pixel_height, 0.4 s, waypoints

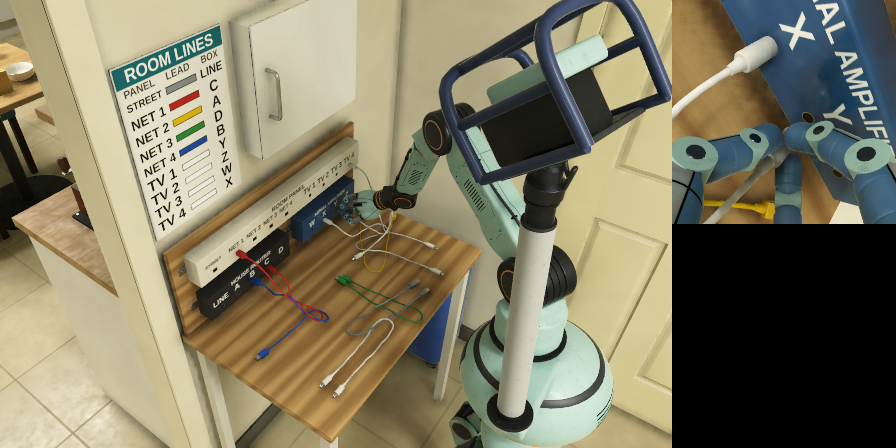R 24 1123 1386, -66 63 41, 20 -38 90, 8, tips 0 -10 147, 8 5 147, -12 11 147. Base. Camera 1200, 0 64 76, 100 1 0

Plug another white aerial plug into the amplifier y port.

R343210078501499500492t500508496i500500500m507489495 B500500500
